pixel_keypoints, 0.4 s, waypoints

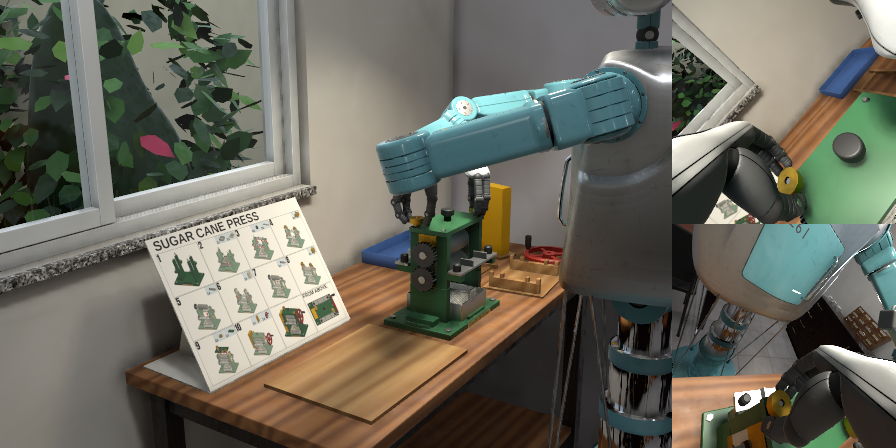R 315 -36 1700, 2 97 26, 12 26 -96, 34, tips 16 22 124, 21 71 125, 4 71 125. L 173 -12 1620, 3 96 26, 70 17 -70, 35, tips 15 -21 124, 21 -72 126, 4 -72 125. Base. Camera 647, -2 -97 -26

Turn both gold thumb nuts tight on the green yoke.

R640396500631471495646477505t499501500i500494500m500494500 L579408501590491509567489492t501500500i500508500m500507500 B500500500
